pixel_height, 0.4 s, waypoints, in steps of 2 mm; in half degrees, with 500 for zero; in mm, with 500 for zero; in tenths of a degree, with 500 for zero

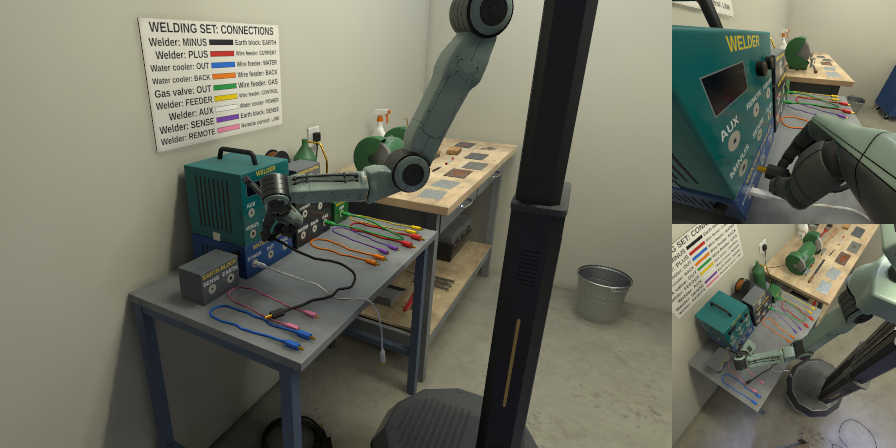R -193 529 1252, -45 85 27, 61 7 79, 7, tips 22 37 149, 22 72 150, 8 54 76, -13 52 67. Base. Camera 1480, 0 37 93, 100 0 0

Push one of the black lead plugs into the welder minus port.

R266234474500500500493t507540482i507460479m500500499r500500499 B500500500
